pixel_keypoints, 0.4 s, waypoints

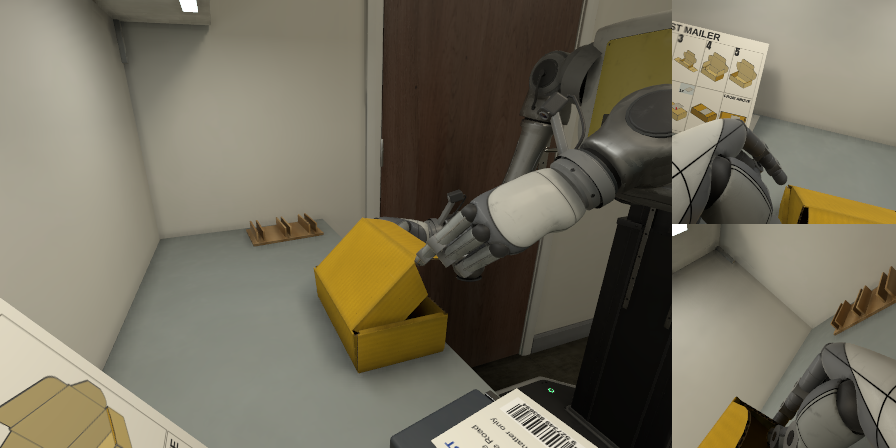R 48 38 645, -72 31 -62, -69 -21 69, 0, tips 17 42 134, 18 58 136, 7 49 67, -11 46 60. L 131 31 422, -43 49 76, 75 -26 60, 30, tips 13 -18 134, 16 -83 135, 7 -47 80, -11 -44 71. Base. Camera 343, -2 -95 -32

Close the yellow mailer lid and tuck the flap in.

R562500501528533501520529501t505518493i505477490m500500500r500500500 L597408575589502548555524576t499504500i500496500m500500500r500500500 B500500500
